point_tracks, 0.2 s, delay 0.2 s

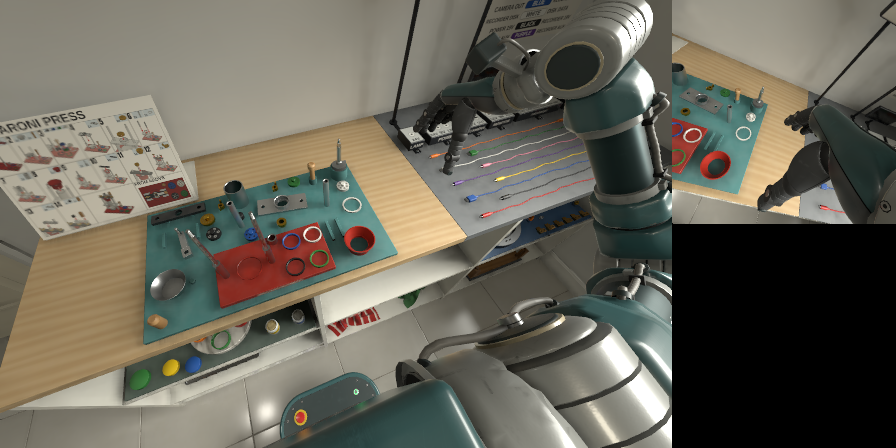R 175 -140 467, -23 61 76, -22 -79 57, 96, tips 15 -12 123, 21 106 124, 4 106 125, -13 107 122, -28 104 102. Base. Camera 639, 0 -57 -82
0: (475.4, 74.8, 0.375)
1: (447.7, 166.4, 0.434)
2: (419.8, 125.7, 0.500)
3: (0.015, -0.012, 0.123)
4: (0.021, 0.106, 0.124)
5: (0.004, 0.106, 0.125)
6: (-0.013, 0.107, 0.122)
7: (-0.028, 0.104, 0.102)
base: (0.000, 0.000, 0.000)

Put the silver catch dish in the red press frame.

0: (436.2, 68.8, 0.389)
1: (406.1, 157.4, 0.439)
2: (387.5, 120.2, 0.510)
